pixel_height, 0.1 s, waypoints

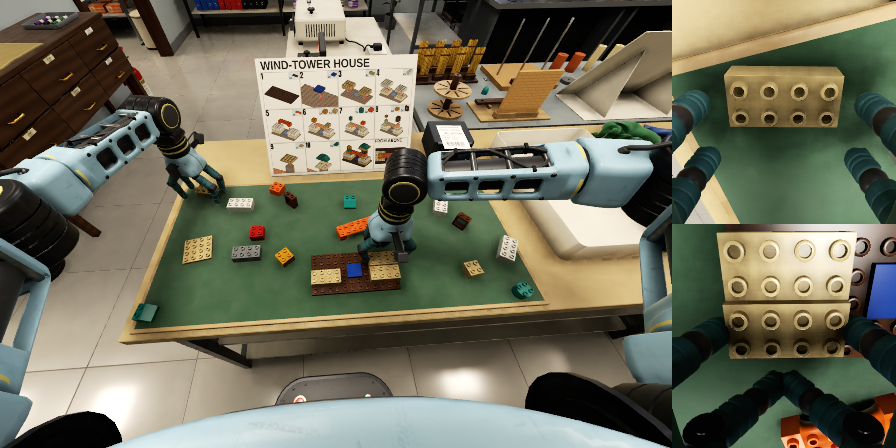R 104 490 281, -1 100 -1, -100 -1 -8, 56, tips 18 -35 130, 19 38 131, -19 4 130, -19 -5 130. L -357 494 463, 0 100 0, 98 0 -18, 78, tips 18 46 131, 19 -48 131, -19 -47 131, -19 46 131. Base. Head -4 54. Camera 531, 0 81 59, 100 0 0

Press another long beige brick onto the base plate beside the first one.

R381249041501500501486t500536487i500446474m500459462r500541462 L203192032500500500494t500496500i500503500m500504500r500495500 B500501501 E502500
